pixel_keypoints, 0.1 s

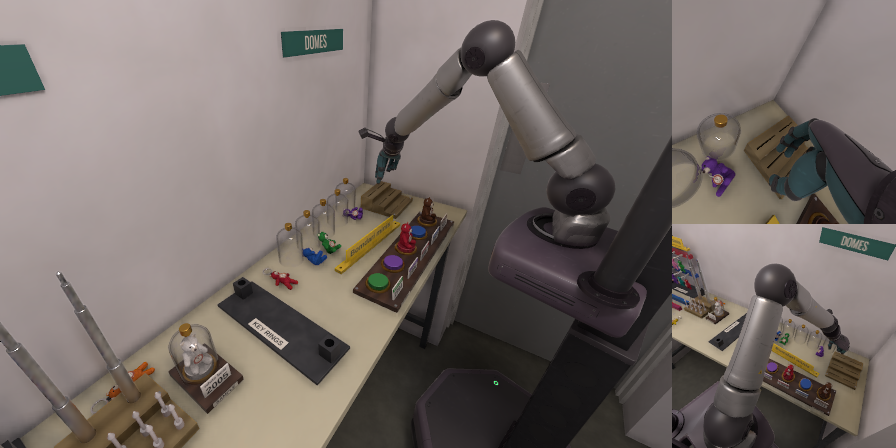R 157 -170 1178, -16 84 52, 17 -50 85, 33, tips 15 21 125, 24 69 126, 6 70 125, -10 40 66, -22 39 59. Base. Camera 1499, 0 -84 -54

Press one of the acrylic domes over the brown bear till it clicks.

R529377520523427523522420514t500503500i500500499m500499500r499500500l501500500
